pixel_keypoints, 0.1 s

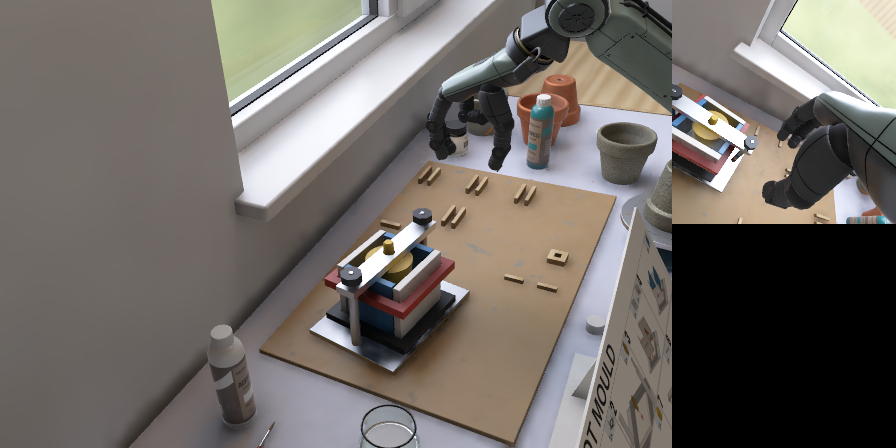R 197 -105 988, 7 83 55, -77 -30 56, 62, tips 19 16 148, 31 97 150, 8 97 150, -13 48 79. Camera 1478, -7 -83 -55

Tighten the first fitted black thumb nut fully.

done
